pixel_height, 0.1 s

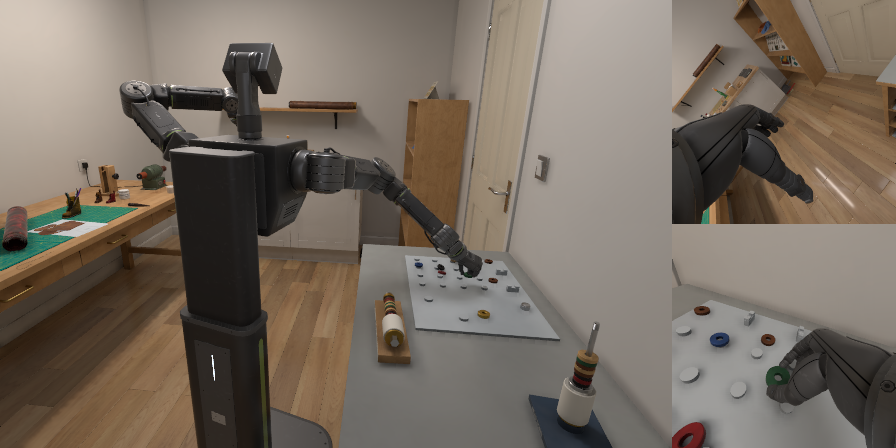R 470 570 1204, 12 90 42, 97 -1 -25, 16, tips 13 18 105, 12 57 106, 6 37 57, -8 34 51, -18 33 46. L -322 193 1498, 0 100 0, -38 0 -92, 81, tips 13 10 103, 18 -89 104, 3 -89 105, -11 -90 102, -24 -88 86. Base. Camera 626, 1 31 95, 100 -2 0

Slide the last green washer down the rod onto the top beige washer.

R472267100500517500485t500505499i500495499m500500500r499501500l500501500 L251147433500500500500 B500500500
